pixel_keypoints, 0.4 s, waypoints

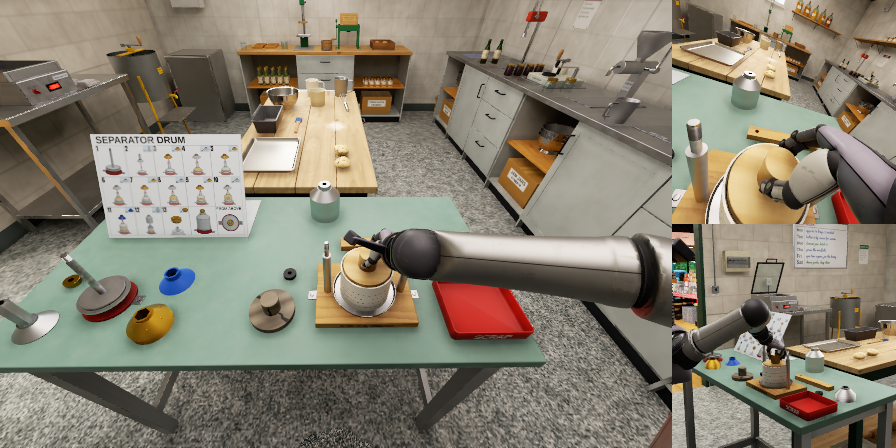R 69 71 541, -41 55 73, 40 -61 69, 31, tips 13 17 104, 21 59 105, 6 62 105, -8 36 47. Base. Camera 555, 0 -75 -66

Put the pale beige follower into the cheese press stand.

R564508511528561518533543500t501522494i498490497m500489497r500499501 B500500500
